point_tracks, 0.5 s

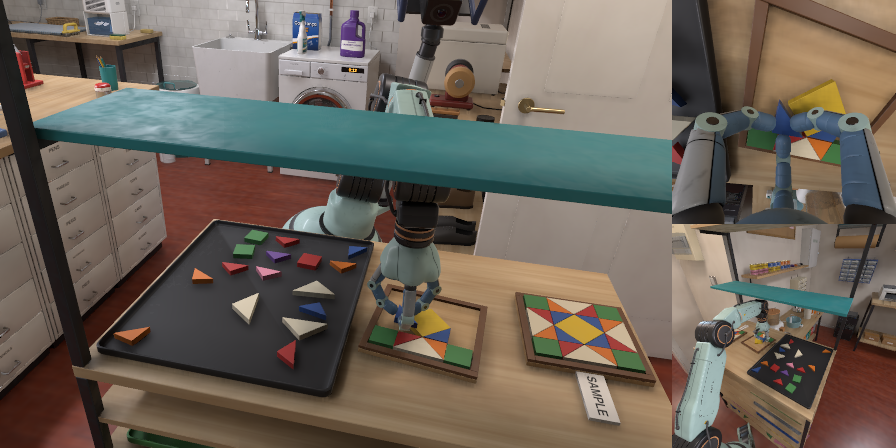R 110 153 819, -4 88 48, 83 29 -47, 19, tips 0 -19 133, 15 8 133, -15 8 133. Base. Camera 547, 4 -88 -47
0: (410.1, 254.2, 0.762)
1: (391.5, 311.7, 0.828)
2: (412.4, 320.6, 0.810)
3: (0.000, -0.019, 0.133)
4: (0.015, 0.008, 0.133)
5: (-0.015, 0.008, 0.133)
base: (0.000, 0.000, 0.000)

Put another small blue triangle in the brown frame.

0: (411.9, 257.2, 0.758)
1: (397.5, 316.7, 0.820)
2: (410.3, 322.3, 0.808)
3: (0.000, -0.014, 0.130)
4: (0.006, 0.004, 0.128)
5: (-0.006, 0.004, 0.128)
